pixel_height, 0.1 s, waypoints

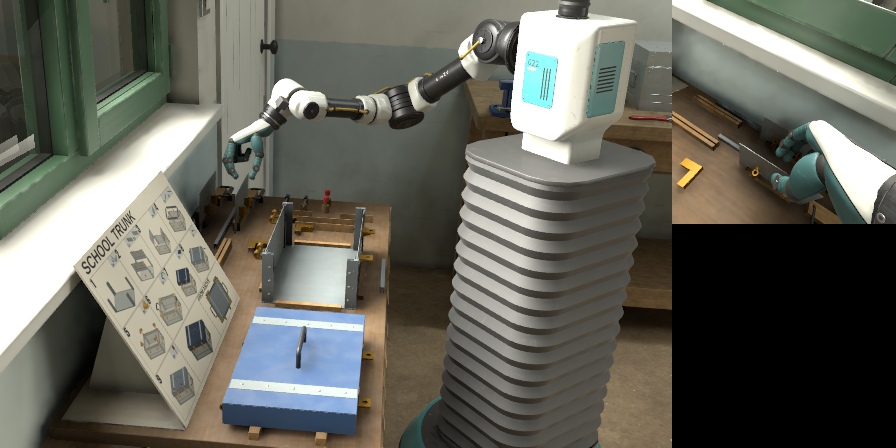R -197 614 1787, 0 95 -32, -100 -2 -6, 24, tips 15 27 124, 24 66 125, 7 67 125, -9 40 66, -21 39 60. Base. Camera 765, 2 38 92, 100 -4 0

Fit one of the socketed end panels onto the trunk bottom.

R242173149498514498501t500500500r500500500l500500500 B500500500
